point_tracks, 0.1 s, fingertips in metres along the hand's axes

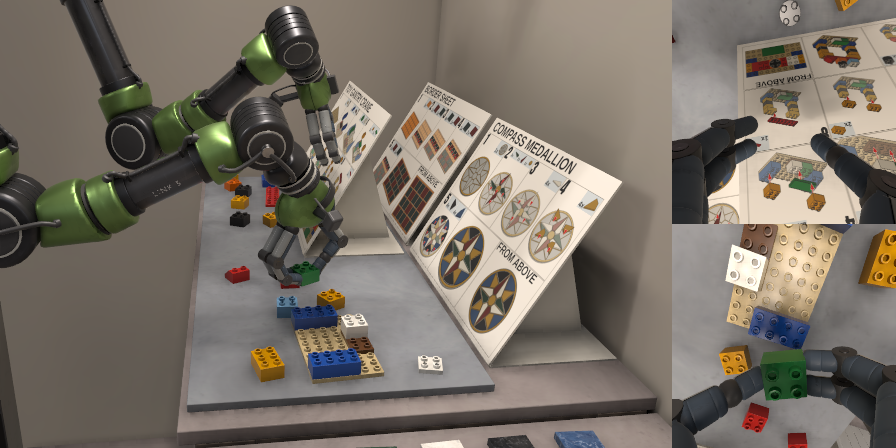R -46 80 973, -3 94 35, -79 19 -58, 25, tips 0 -21 128, 12 21 130, -12 21 130. L -10 -137 1226, 25 87 42, 8 -45 89, 47, tips 0 33 145, 12 -31 147, -12 -32 147. Base. Camera 495, 3 -94 -34
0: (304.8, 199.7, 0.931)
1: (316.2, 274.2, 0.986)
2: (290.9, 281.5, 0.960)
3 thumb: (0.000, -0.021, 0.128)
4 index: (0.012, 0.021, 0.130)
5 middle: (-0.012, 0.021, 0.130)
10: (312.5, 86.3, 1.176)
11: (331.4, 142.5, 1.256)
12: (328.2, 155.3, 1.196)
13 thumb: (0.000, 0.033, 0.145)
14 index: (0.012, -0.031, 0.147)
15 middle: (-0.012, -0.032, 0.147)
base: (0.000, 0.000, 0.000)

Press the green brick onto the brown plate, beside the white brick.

0: (315.1, 204.2, 0.920)
1: (322.0, 281.1, 0.968)
2: (304.2, 285.5, 0.952)
3 thumb: (0.000, -0.002, 0.118)
4 index: (0.012, 0.004, 0.120)
5 middle: (-0.012, 0.004, 0.120)
10: (312.4, 86.2, 1.176)
11: (331.3, 142.5, 1.256)
12: (328.1, 155.3, 1.196)
13 thumb: (0.000, 0.033, 0.146)
14 index: (0.012, -0.032, 0.147)
